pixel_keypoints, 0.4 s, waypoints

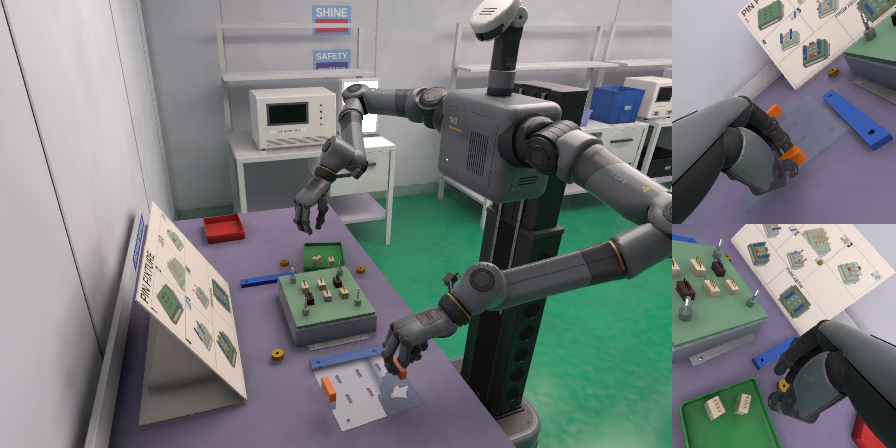R -64 8 1261, 0 90 44, -74 29 -60, 20, tips 17 28 124, 25 65 124, 6 65 125, -13 40 67. L 120 267 859, -25 90 35, 92 11 37, 6, tips 18 -36 122, 25 -60 125, 6 -58 125, -14 -43 56. Camera 1521, 0 -90 -43

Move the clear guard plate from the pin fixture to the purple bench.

R475443500483499502470506498t500500500i500500500m500500500r500501500 L587666487571744485563744488t504466482i498523489m500520487r500500500
